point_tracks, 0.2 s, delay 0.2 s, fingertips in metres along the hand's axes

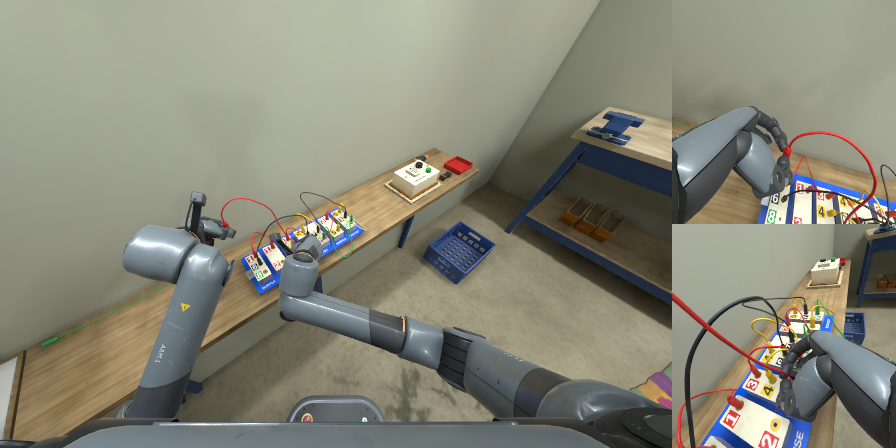R -123 73 682, -58 14 80, 70 -41 58, 0, tips 16 36 107, 24 51 106, 6 45 63, -14 43 57. L -265 13 546, 41 4 91, 89 21 -41, 0, tips 17 -35 108, 25 -56 110, 6 -45 63, -14 -43 57. Base. Head 0 48. Camera 624, 0 -67 -74
0: (314.8, 244.3, 0.586)
1: (292.0, 248.4, 0.677)
2: (297.3, 245.3, 0.688)
3 thumb: (0.016, 0.036, 0.107)
4 index: (0.024, 0.051, 0.106)
5 middle: (0.006, 0.045, 0.063)
6 ring: (-0.014, 0.043, 0.057)
10: (174.2, 227.2, 0.437)
11: (229.3, 229.3, 0.542)
12: (223.6, 227.5, 0.551)
13 thumb: (0.017, -0.035, 0.108)
14 index: (0.025, -0.056, 0.110)
15 middle: (0.006, -0.045, 0.063)
16 ring: (-0.014, -0.043, 0.057)
base: (0.000, 0.000, 0.000)
head: (-0.001, 0.836)

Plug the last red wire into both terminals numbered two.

0: (315.1, 247.7, 0.601)
1: (293.1, 251.8, 0.691)
2: (298.3, 248.7, 0.703)
3 thumb: (0.019, 0.048, 0.102)
4 index: (0.024, 0.043, 0.103)
6 ring: (-0.013, 0.043, 0.056)
10: (174.9, 226.6, 0.440)
11: (229.6, 228.9, 0.545)
12: (223.9, 227.1, 0.553)
13 thumb: (0.021, -0.048, 0.101)
14 index: (0.024, -0.044, 0.102)
16 ring: (-0.013, -0.042, 0.056)
